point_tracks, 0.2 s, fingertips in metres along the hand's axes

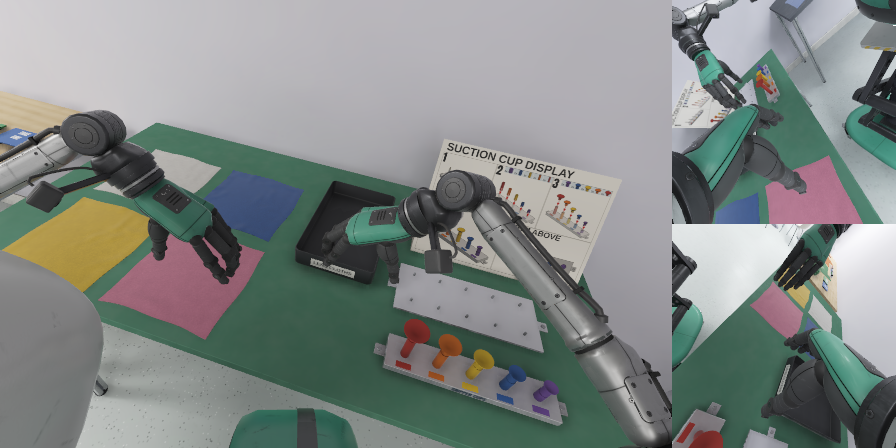R 41 74 549, -9 67 73, -95 -27 13, 96, tips 15 -12 123, 21 104 125, 4 106 125, -12 107 121, -28 104 103. L -229 64 513, -12 74 67, -96 -27 13, 96, tips 15 12 123, 21 -106 124, 4 -106 125, -13 -107 122, -28 -104 102. Base. Camera 619, 11 -74 -67
0: (371.3, 218.3, 0.462)
1: (392.7, 276.6, 0.542)
2: (326.9, 257.1, 0.557)
3 thumb: (0.015, -0.012, 0.123)
4 index: (0.021, 0.104, 0.125)
5 middle: (0.004, 0.106, 0.125)
6 ring: (-0.012, 0.107, 0.121)
7 little: (-0.028, 0.104, 0.103)
10: (174.5, 205.1, 0.433)
11: (158.5, 253.3, 0.521)
12: (224.1, 274.0, 0.506)
13 thumb: (0.015, 0.012, 0.123)
14 index: (0.021, -0.106, 0.124)
15 middle: (0.004, -0.106, 0.125)
16 ring: (-0.013, -0.107, 0.122)
17 little: (-0.028, -0.104, 0.102)
base: (0.000, 0.000, 0.000)

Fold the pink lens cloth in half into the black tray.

0: (382.2, 223.0, 0.456)
1: (402.4, 281.2, 0.536)
2: (335.5, 261.6, 0.551)
3 thumb: (0.015, -0.013, 0.123)
4 index: (0.021, 0.106, 0.124)
5 middle: (0.005, 0.106, 0.125)
6 ring: (-0.013, 0.107, 0.121)
7 little: (-0.028, 0.105, 0.102)
10: (174.4, 205.3, 0.432)
11: (158.3, 253.5, 0.520)
12: (224.1, 274.2, 0.505)
base: (0.008, 0.012, 0.000)
